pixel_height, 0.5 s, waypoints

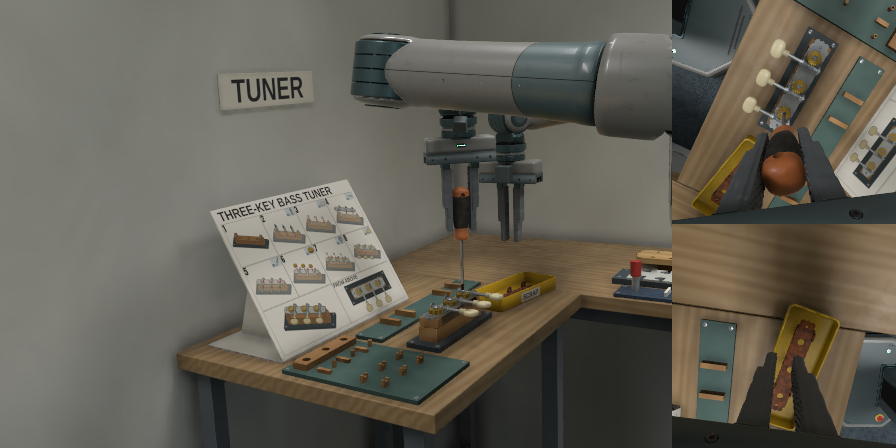R 366 348 1577, 0 100 0, 81 0 -58, 18. L 223 275 1374, 0 100 1, -100 0 -2, 33. Base. Camera 475, -1 19 98, 100 6 0

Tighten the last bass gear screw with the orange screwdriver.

R510234127 L459220206500420500490 B500500500
